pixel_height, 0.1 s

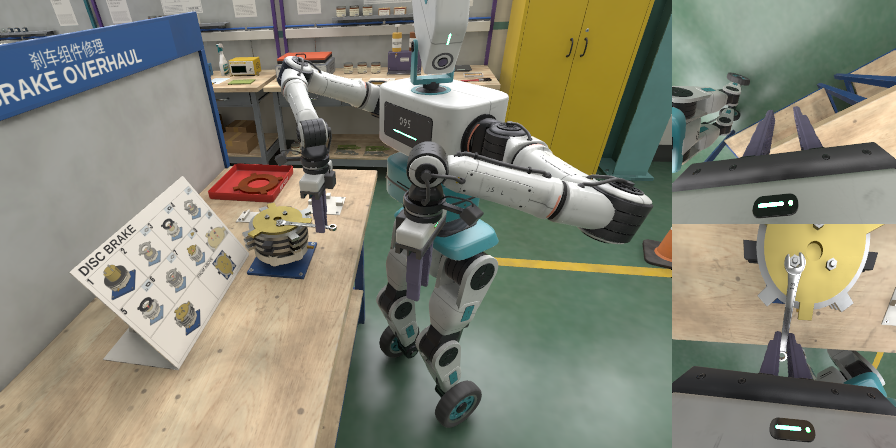R -70 558 865, 0 100 1, 26 -1 97, 12. L 132 519 569, 0 100 0, -52 0 -85, 36. Base. Camera 707, -3 54 84, 100 6 0

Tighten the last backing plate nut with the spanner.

R320225150500500501488 B500500500
